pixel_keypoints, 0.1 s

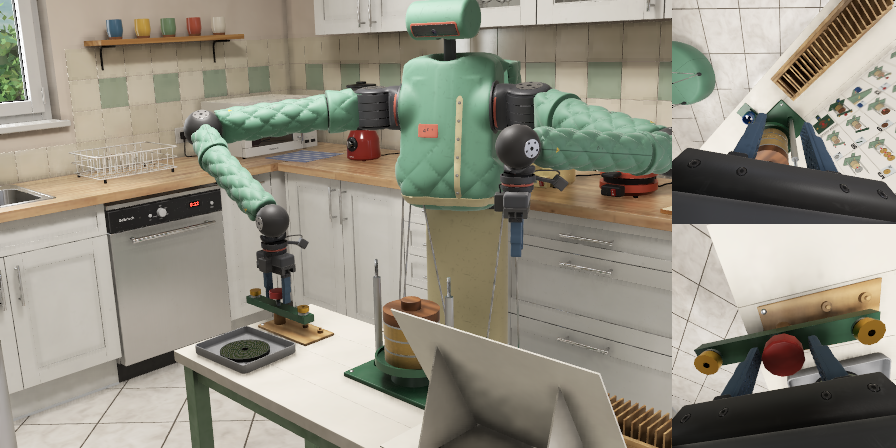R -156 195 2094, 5 97 24, 67 14 -73, 63. L 372 46 1599, 5 97 23, -28 24 -93, 46. Base. Camera 762, -5 -97 -24

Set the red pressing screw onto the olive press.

R440542500436603495447609506 L679447500 B500500500
